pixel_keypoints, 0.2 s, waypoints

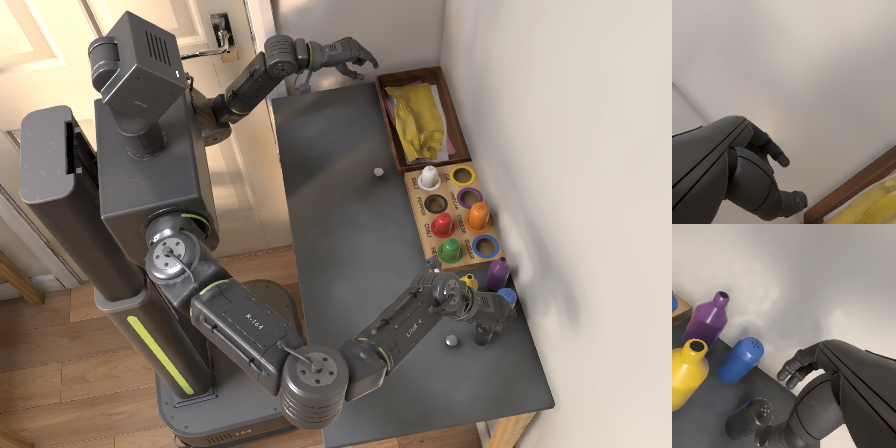R 288 181 1295, 13 51 85, 99 -14 -7, 48, tips 13 9 105, 20 70 105, 5 69 105, -8 34 55, -18 33 50. L 70 -345 1515, 65 29 70, -73 47 49, 17, tips 12 -19 105, 13 -61 106, 5 -36 62, -8 -34 55, -18 -33 50. Base. Camera 1311, -6 -52 -85

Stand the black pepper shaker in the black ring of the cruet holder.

R653604505632646504665639504t500500500i500500500m500500500r500500500l500500500 L495232500523278501537262499t500500500i500499501m500500499r500500499l500500499 B500500500
